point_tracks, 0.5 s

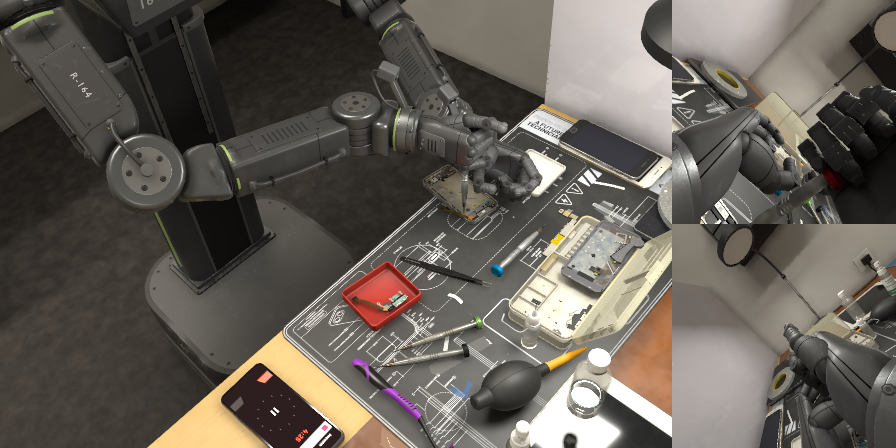R 225 -135 890, 94 -30 18, 34 66 -67, 0, tips 46 84 65, 19 39 47, 4 38 45, -11 35 39, -24 37 53. L 227 -38 903, -19 75 -63, -97 -8 21, 12, tips 14 -22 91, 14 -57 92, 5 -36 62, -9 -34 55, -18 -33 50. Base. Camera 763, -11 -65 -75
0: (422.2, 146.0, 0.869)
1: (501.2, 116.6, 0.896)
2: (508.9, 125.1, 0.883)
3: (0.046, 0.084, 0.065)
4: (0.019, 0.039, 0.047)
5: (0.004, 0.038, 0.045)
6: (-0.011, 0.035, 0.039)
7: (-0.024, 0.037, 0.053)
10: (506.9, 134.6, 0.978)
11: (491.6, 193.7, 0.906)
12: (516.1, 195.3, 0.900)
13: (0.014, -0.022, 0.091)
14: (0.014, -0.057, 0.092)
15: (0.005, -0.036, 0.062)
16: (-0.009, -0.034, 0.055)
17: (-0.018, -0.033, 0.050)
base: (0.000, 0.000, 0.000)

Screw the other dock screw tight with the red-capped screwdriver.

0: (422.6, 144.9, 0.867)
1: (501.8, 115.5, 0.895)
2: (509.5, 124.0, 0.882)
4: (0.020, 0.041, 0.047)
5: (0.004, 0.040, 0.044)
6: (-0.011, 0.037, 0.039)
10: (506.6, 134.6, 0.978)
11: (491.7, 193.8, 0.906)
12: (515.9, 195.4, 0.900)
15: (0.005, -0.037, 0.062)
